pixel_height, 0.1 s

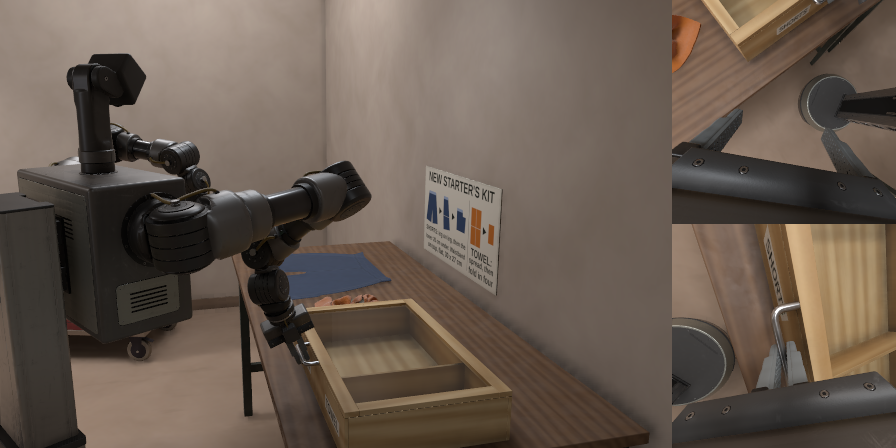R -84 615 1337, 32 91 26, 90 -38 22, 10. L -335 444 1604, 28 94 -20, -58 0 -81, 110. Base. Camera 717, 0 22 98, 100 1 0

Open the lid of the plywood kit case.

R300351113500501500490 L213256273 B500500500
